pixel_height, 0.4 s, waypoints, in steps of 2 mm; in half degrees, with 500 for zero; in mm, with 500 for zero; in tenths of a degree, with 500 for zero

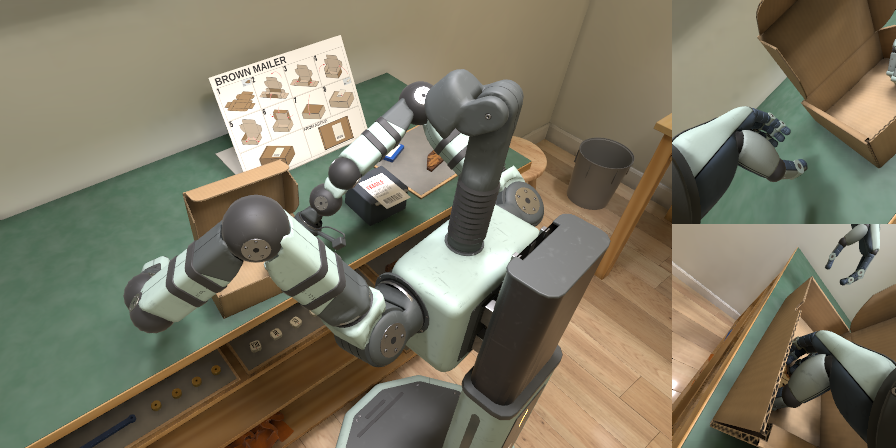R -98 938 811, 0 100 0, -93 0 -38, 52, tips 12 2 105, 18 66 106, 3 68 105, -10 60 102. L -311 843 689, 11 96 27, 42 20 -88, 40, tips 12 -13 104, 17 -66 105, 3 -65 105, -10 -65 103. Base. Camera 1753, 1 70 72, 100 -1 0

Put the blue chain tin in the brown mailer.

R287266415500500500514t500497500i499513500m501512500r500519500 L175284456500500500499t500500500i500499500m500500500r500500500 B500500500
